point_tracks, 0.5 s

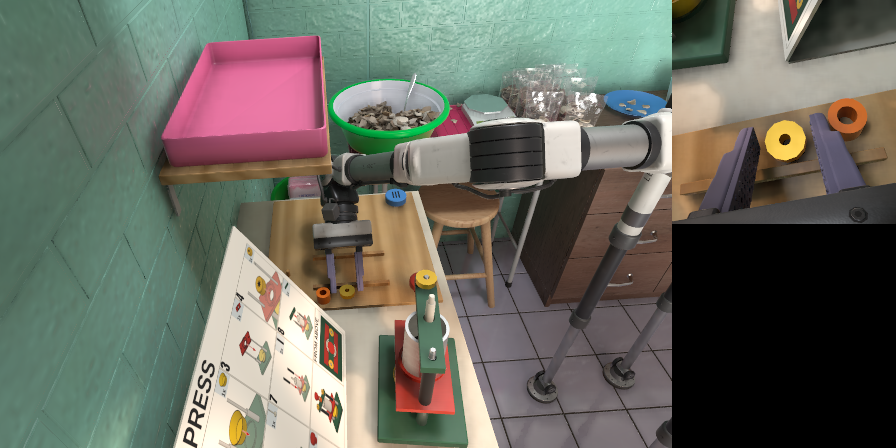R 20 118 852, 8 99 -13, -100 8 0, 39. Base. Camera 678, -5 -75 -65
0: (340.5, 222.5, 0.867)
1: (361.2, 283.6, 0.852)
2: (330.2, 286.1, 0.852)
base: (0.000, 0.000, 0.000)

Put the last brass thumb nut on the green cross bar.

0: (340.8, 224.4, 0.867)
1: (356.2, 286.1, 0.852)
2: (335.7, 287.7, 0.852)
